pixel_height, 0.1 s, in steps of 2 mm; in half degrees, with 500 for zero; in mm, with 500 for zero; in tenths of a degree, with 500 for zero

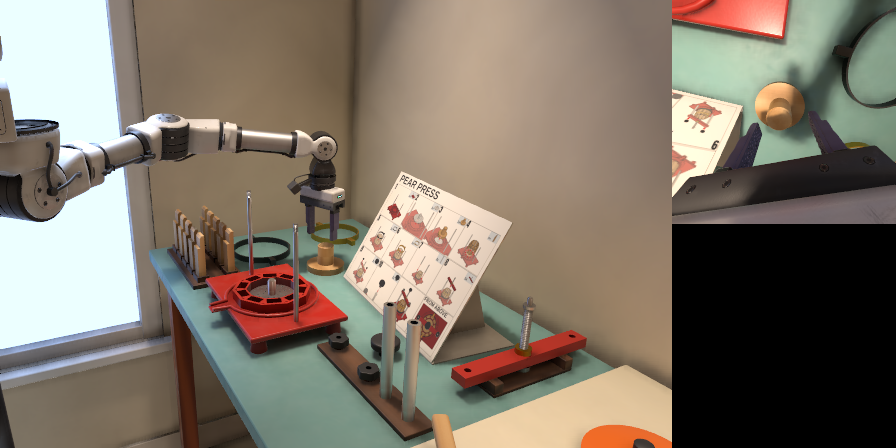R -27 489 1369, 0 100 1, -77 0 64, 66. Base. Camera 1349, 1 32 95, 100 -2 0

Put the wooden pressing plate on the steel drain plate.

R322233429 B500500500
